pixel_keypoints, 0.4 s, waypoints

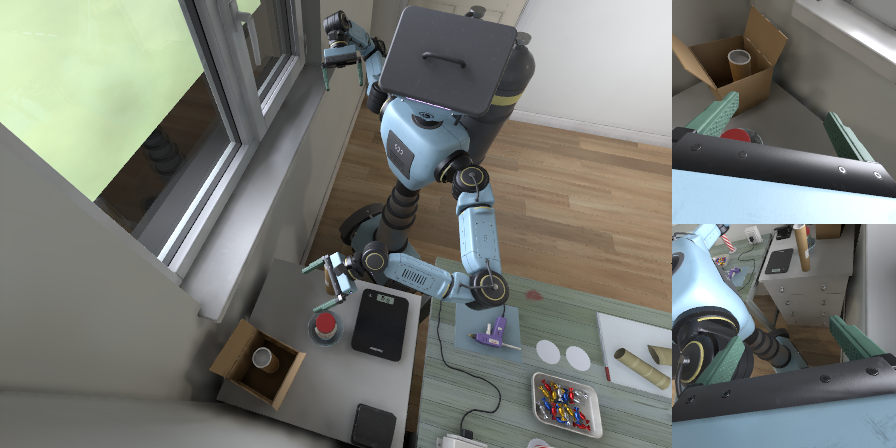R 30 -502 1094, 14 99 7, -99 14 4, 110. L -67 187 871, -83 48 29, -31 -82 49, 110. Camera 1094, 1 -52 -85

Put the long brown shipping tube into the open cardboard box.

R503240500525287500490295500 L542524496502513508505573504
